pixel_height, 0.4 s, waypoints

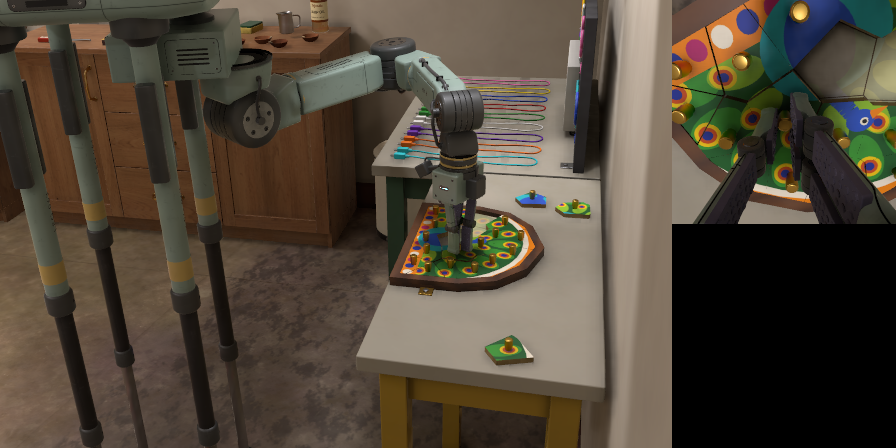R 183 665 1260, 0 100 0, 67 0 74, 10. Base. Camera 707, -2 44 90, 100 5 0

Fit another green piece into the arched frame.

R456242039500498500490 B500500500
